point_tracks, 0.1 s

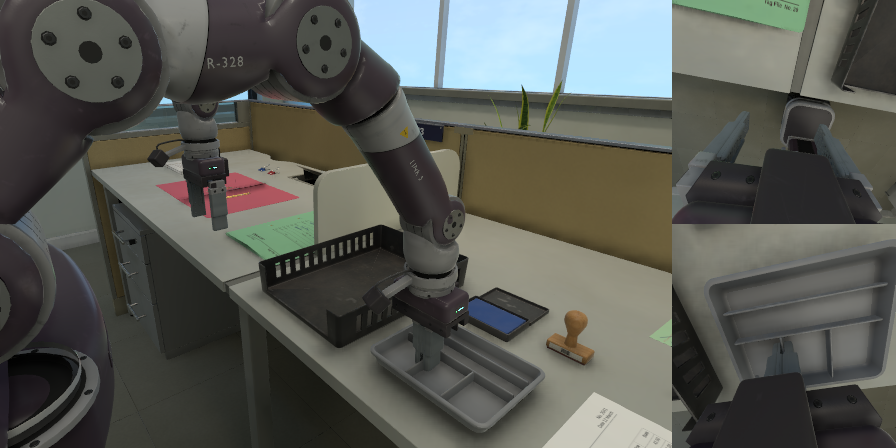R 134 195 622, 6 92 40, 63 27 -72, 4. L -255 -15 852, 0 94 34, 63 27 -73, 94. Camera 1178, 0 -94 -35
0: (428.9, 285.9, 0.574)
1: (420.3, 352.1, 0.630)
2: (433.1, 360.1, 0.613)
10: (201.0, 156.2, 0.811)
11: (219.9, 223.1, 0.811)
12: (196.7, 208.7, 0.894)

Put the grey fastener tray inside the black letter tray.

0: (431.4, 263.8, 0.562)
1: (423.6, 333.9, 0.617)
2: (434.7, 340.4, 0.603)
10: (200.7, 156.2, 0.811)
11: (219.7, 223.1, 0.811)
12: (196.4, 208.7, 0.894)
